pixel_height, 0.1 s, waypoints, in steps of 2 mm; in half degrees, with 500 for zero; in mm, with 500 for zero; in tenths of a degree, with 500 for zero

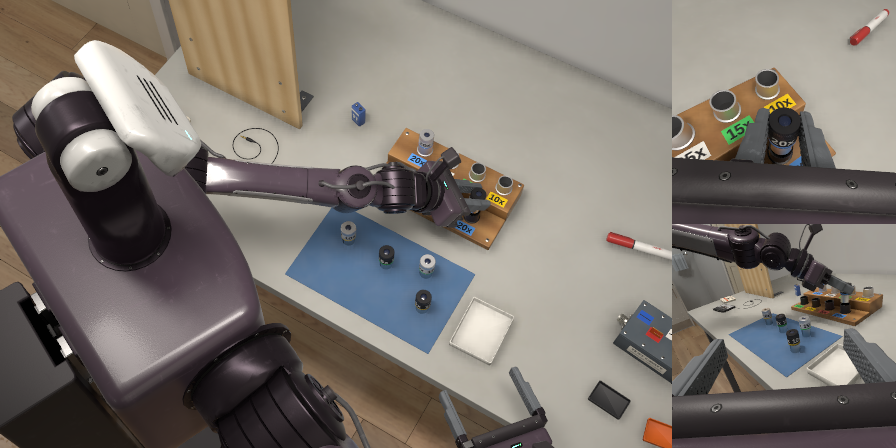R 194 1280 410, -35 7 93, 93 11 34, 110. L 227 1346 788, 76 59 27, 34 0 -94, 27. Base. Camera 2189, -2 88 48, 100 2 0

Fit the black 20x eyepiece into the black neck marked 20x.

R480387455500500500500 L477196421500500500473 B500500500
